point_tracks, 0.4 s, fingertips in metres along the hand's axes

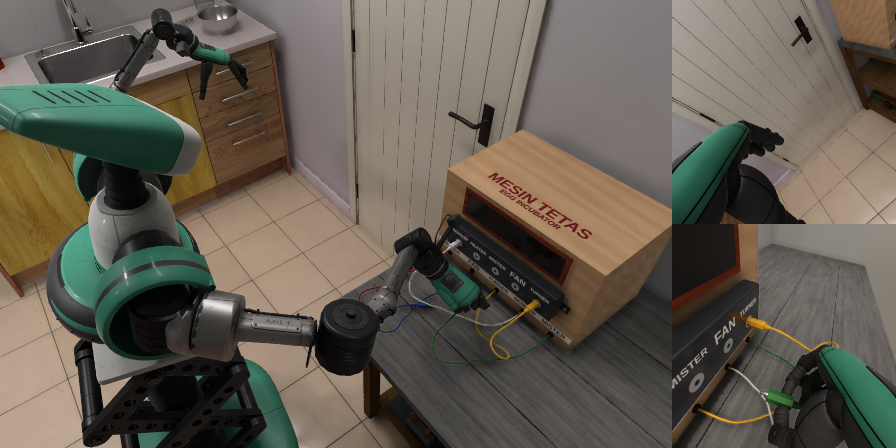R 317 175 1164, 42 44 79, 58 54 -61, 4, tips 18 33 107, 19 58 108, 7 45 63, -10 42 56, -22 42 51. L -302 -360 1346, 5 72 69, -90 33 -28, 96, tips 15 12 123, 21 -106 124, 4 -106 125, -13 -107 122, -28 -104 102. Base. Camera 1043, -5 -72 -69
0: (460.2, 280.3, 1.069)
1: (467.7, 295.3, 1.171)
2: (475.3, 301.8, 1.157)
3 thumb: (0.018, 0.033, 0.107)
4 index: (0.019, 0.058, 0.108)
5 middle: (0.007, 0.045, 0.063)
6 ring: (-0.010, 0.042, 0.056)
7 little: (-0.022, 0.042, 0.051)
10: (212.7, 45.8, 1.262)
11: (201.4, 94.4, 1.330)
12: (243.1, 83.5, 1.362)
13 thumb: (0.015, 0.012, 0.123)
14 index: (0.021, -0.106, 0.124)
15 middle: (0.004, -0.106, 0.125)
16 ring: (-0.013, -0.107, 0.122)
17 little: (-0.028, -0.104, 0.102)
base: (0.000, 0.000, 0.000)

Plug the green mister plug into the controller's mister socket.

0: (472.7, 262.5, 1.100)
1: (479.7, 279.7, 1.200)
2: (485.9, 284.9, 1.188)
3 thumb: (0.018, 0.040, 0.103)
4 index: (0.020, 0.050, 0.103)
5 middle: (0.007, 0.044, 0.064)
6 ring: (-0.011, 0.042, 0.056)
10: (212.8, 45.9, 1.263)
11: (201.4, 94.6, 1.330)
12: (243.2, 83.6, 1.362)
